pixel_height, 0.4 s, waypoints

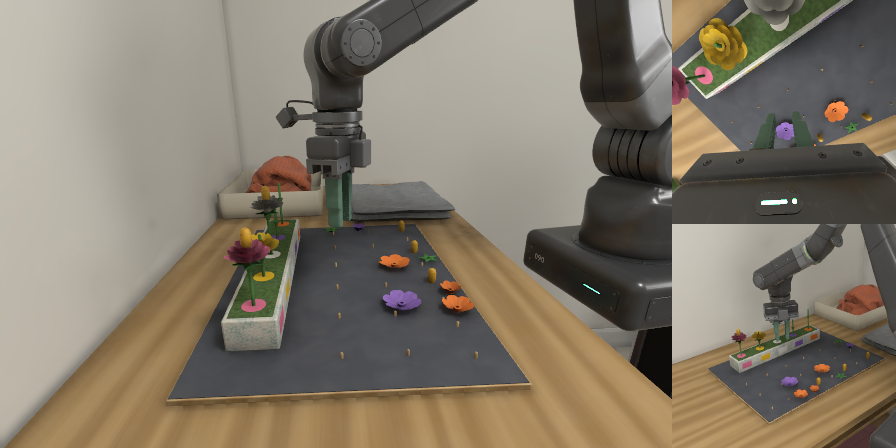R 1 166 522, 0 100 0, 41 0 91, 23. Camera 309, -1 33 95, 100 3 0

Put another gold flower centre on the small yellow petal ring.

R427245076500489500500
